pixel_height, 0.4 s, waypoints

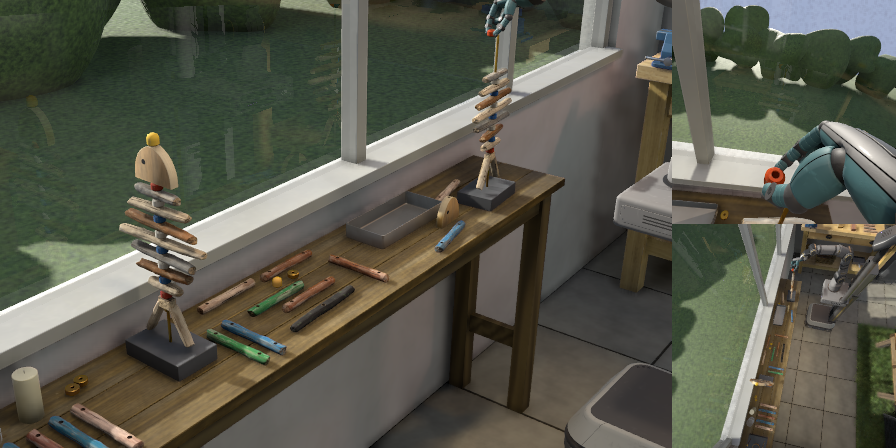R 375 512 2201, -46 85 -27, -51 0 86, 8, tips 13 24 104, 13 52 105, 6 38 53. Base. Camera 957, 0 42 91, 100 0 0

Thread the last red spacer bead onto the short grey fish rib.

R499024454500499500492t501512497i502487496m500500501 B500500500
